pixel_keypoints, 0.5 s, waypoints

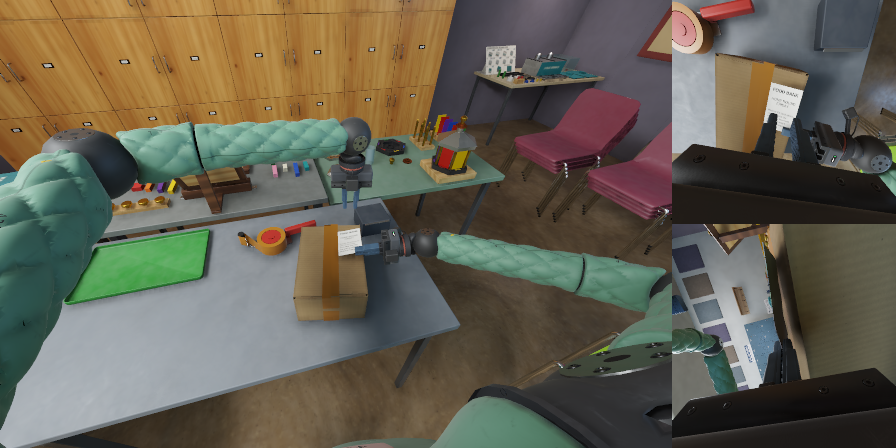R 70 83 780, -99 12 8, 14 72 68, 0. L 42 -61 757, 0 73 68, 100 -2 2, 20. Base. Camera 751, 0 -73 -68

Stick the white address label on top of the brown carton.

R561534501521538505522541497 L514416501 B500500500
